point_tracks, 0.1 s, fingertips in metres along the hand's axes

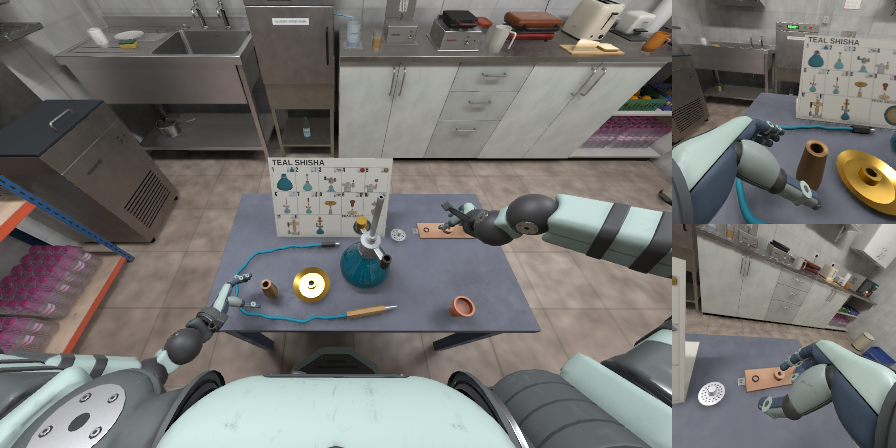R 317 -10 640, -30 29 91, 68 -60 41, 28, tips 13 11 104, 13 68 105, 5 36 62, -8 34 55. L -242 193 651, 70 6 71, 46 72 -51, 81, tips 13 9 104, 17 -88 104, 3 -88 105, -10 -88 102. Base. Head 0 55. Camera 1459, 0 -57 -82
0: (484.0, 204.4, 0.530)
1: (441.9, 224.7, 0.630)
2: (450.0, 214.6, 0.649)
3 thumb: (0.013, 0.011, 0.104)
4 index: (0.013, 0.068, 0.105)
5 middle: (0.005, 0.036, 0.062)
6 ring: (-0.008, 0.034, 0.055)
10: (205.8, 297.0, 0.565)
11: (256.6, 305.3, 0.625)
12: (247.1, 274.9, 0.676)
13 thumb: (0.013, 0.009, 0.104)
14 index: (0.017, -0.088, 0.104)
15 middle: (0.003, -0.088, 0.105)
16 ring: (-0.010, -0.088, 0.102)
base: (0.000, 0.000, 0.000)
head: (0.003, 0.959)

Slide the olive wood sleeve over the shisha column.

0: (483.8, 204.1, 0.531)
1: (441.8, 224.4, 0.630)
2: (449.8, 214.4, 0.650)
4 index: (0.012, 0.067, 0.105)
10: (207.5, 298.9, 0.569)
11: (257.5, 306.7, 0.632)
12: (247.2, 276.9, 0.683)
13 thumb: (0.013, 0.010, 0.103)
16 ring: (-0.011, -0.088, 0.102)
base: (0.000, 0.000, 0.001)
